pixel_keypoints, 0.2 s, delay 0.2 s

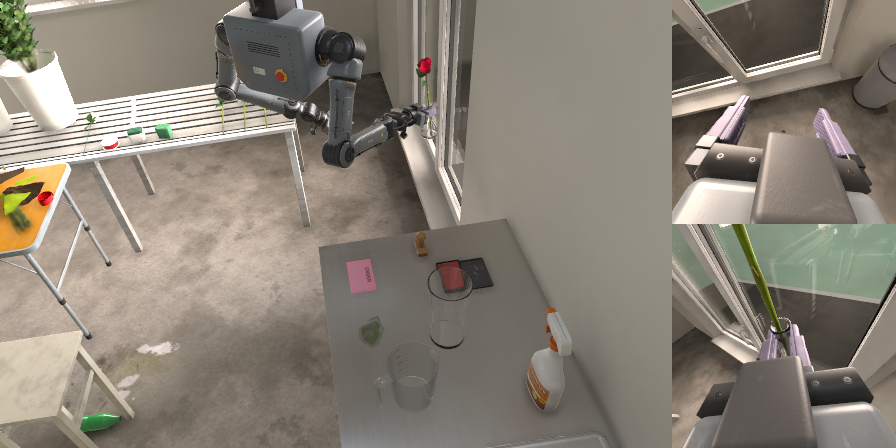R 392 -471 2211, 72 -33 61, 68 45 -57, 17. L 55 -419 2429, 84 35 41, -15 88 -46, 94. Base. Camera 2153, -11 -71 -69

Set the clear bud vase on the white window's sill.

R574351512590340510595343513 L490356511 B500500500
